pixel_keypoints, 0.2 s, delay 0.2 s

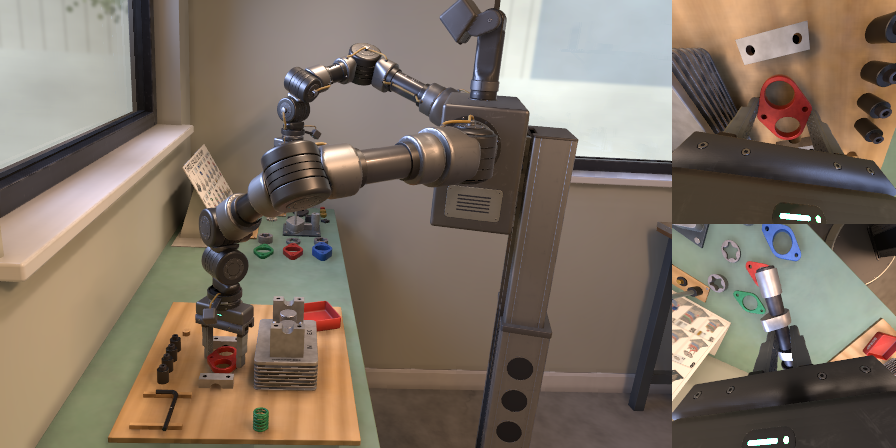R -134 -132 1744, -6 95 30, 78 23 -58, 18. L -232 275 1215, -6 95 30, -93 -16 34, 66. Base. Camera 1533, 6 -95 -30

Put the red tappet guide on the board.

R456372500451430498458433501 L390620501374692499404705503 B500500500
